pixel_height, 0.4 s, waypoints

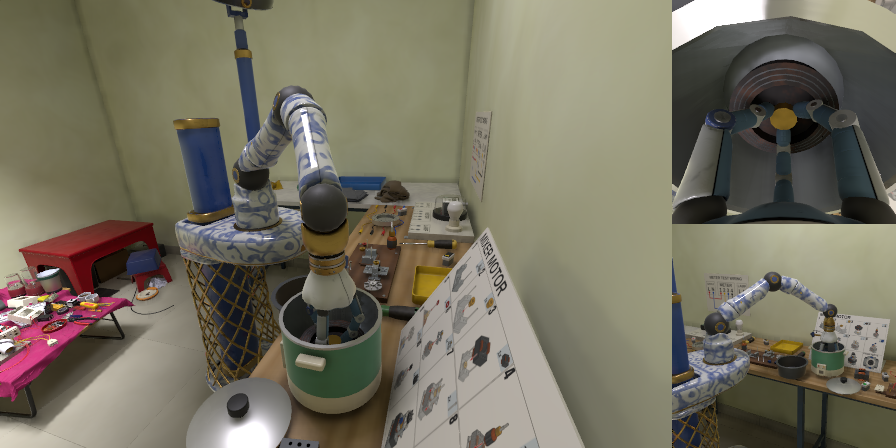R -25 379 444, 0 100 1, 70 0 -72, 26, tips 0 -21 146, 18 10 146, -19 10 145. Base. Camera 467, -2 33 94, 100 5 0

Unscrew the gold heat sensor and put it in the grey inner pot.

R332339089500399500485t500510496i489493494m512494494 B500500500
